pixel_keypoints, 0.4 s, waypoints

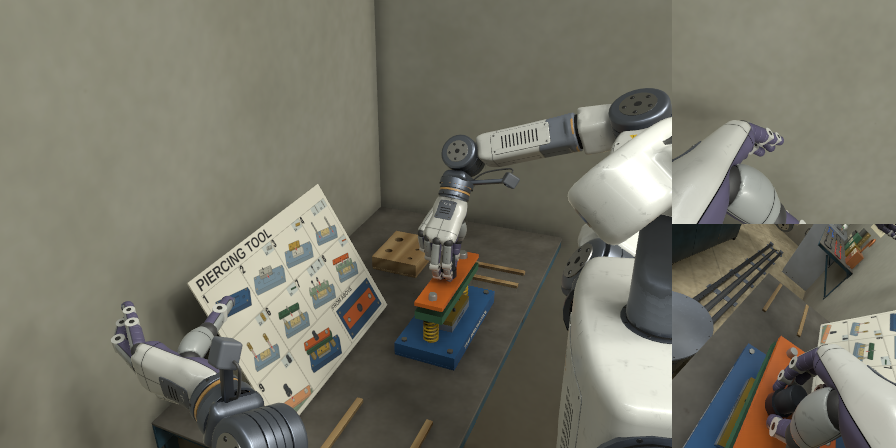R 219 89 1307, 7 89 45, -52 42 -74, 23, tips 15 28 124, 24 66 125, 6 66 125, -10 41 63, -21 39 56. L -188 101 798, -5 -56 83, 100 -9 0, 96, tips 15 12 123, 21 -106 124, 4 -106 125, -13 -107 122, -28 -104 102. Base. Camera 1632, -6 -89 -45

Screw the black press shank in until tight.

R612483499618564489604567510t503521493i498489497m500488496r500500496l500501497 L325739500 B500500500
